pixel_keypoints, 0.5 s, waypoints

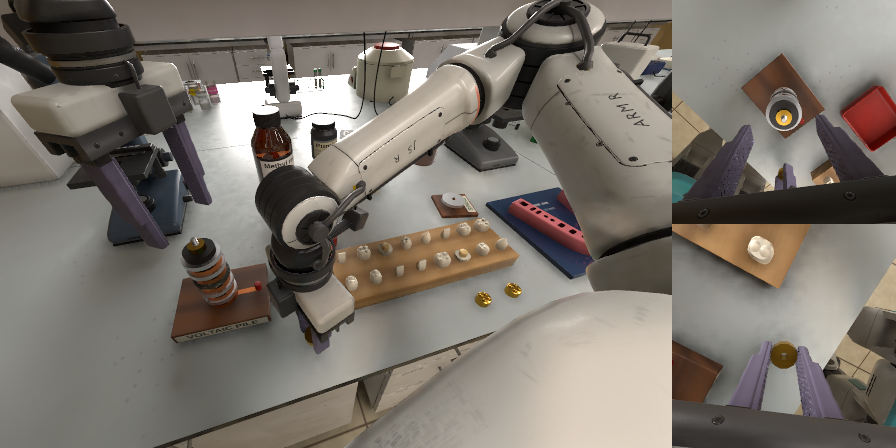R -35 174 413, 0 74 68, 59 55 -60, 31. L -208 -12 347, 0 73 68, 27 -66 70, 78. Base. Head -32 43. Camera 451, 0 -73 -68

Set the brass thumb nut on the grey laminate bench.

R474616553475666521481680567 L297353499 B500500500
